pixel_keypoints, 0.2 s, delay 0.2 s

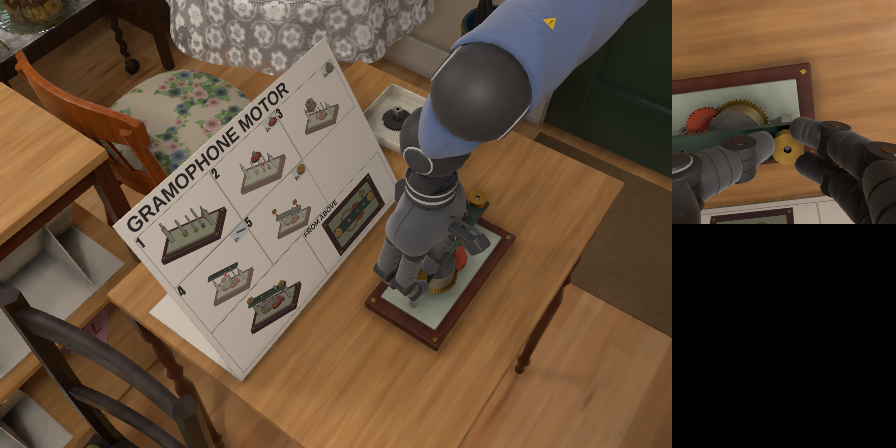R 117 65 890, 4 58 81, -74 57 -36, 14, tips 0 -19 176, 15 14 177, -15 20 178. Base. Camera 882, -4 -58 -81

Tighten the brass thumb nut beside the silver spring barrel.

R587491501594551505569584498t500489501i500513500m500510500 B500500500
